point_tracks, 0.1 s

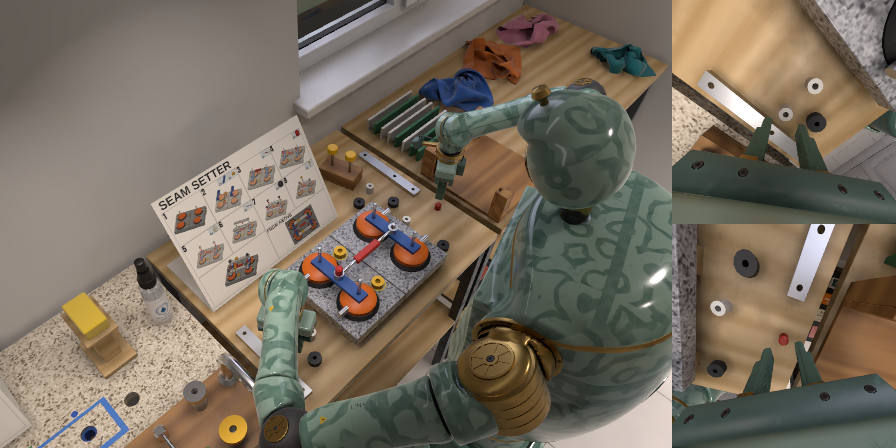R 279 -91 1453, -2 65 76, 24 -74 63, 31. L -100 257 1165, -1 65 76, 97 19 -15, 34. Base. Camera 1123, 2 -64 -77
0: (447.6, 155.7, 1.361)
1: (438.4, 195.7, 1.437)
2: (440.7, 182.5, 1.469)
10: (285.2, 314.1, 1.073)
11: (300.6, 345.8, 1.161)
12: (276.5, 340.3, 1.169)
base: (0.000, 0.000, 0.000)

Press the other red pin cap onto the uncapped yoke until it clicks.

0: (446.8, 159.1, 1.369)
1: (437.6, 198.6, 1.444)
2: (439.9, 185.3, 1.476)
10: (285.1, 314.2, 1.073)
11: (300.5, 345.9, 1.161)
12: (276.5, 340.4, 1.168)
